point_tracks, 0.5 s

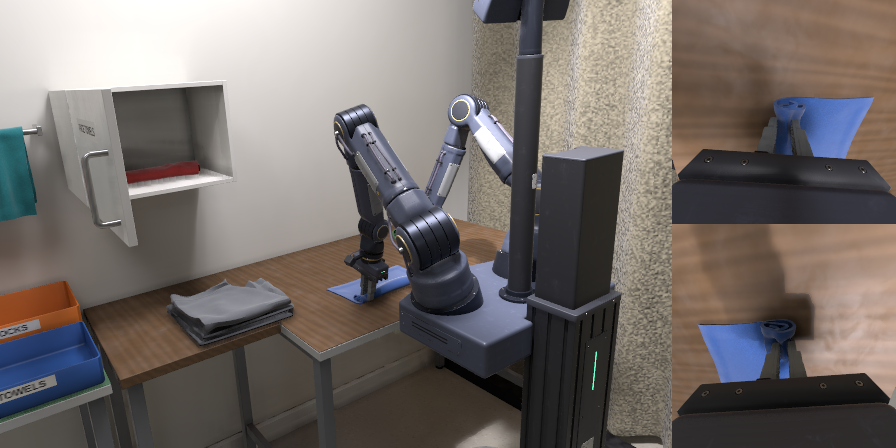R 269 163 1663, -6 90 43, 60 37 -70, 11. L 94 210 1541, -6 90 43, -61 -37 70, 19. Base. Camera 665, -6 -96 -28
0: (423.4, 240.5, 1.612)
1: (415.0, 271.4, 1.674)
2: (421.8, 275.6, 1.653)
10: (369.7, 258.1, 1.489)
11: (362.1, 290.1, 1.554)
12: (370.5, 296.1, 1.527)
base: (0.000, 0.000, 0.000)

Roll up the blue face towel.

0: (423.5, 241.3, 1.613)
1: (415.6, 272.3, 1.674)
2: (422.0, 276.2, 1.654)
10: (369.5, 258.7, 1.490)
11: (362.5, 291.0, 1.553)
12: (369.9, 296.3, 1.529)
base: (0.000, 0.000, 0.001)
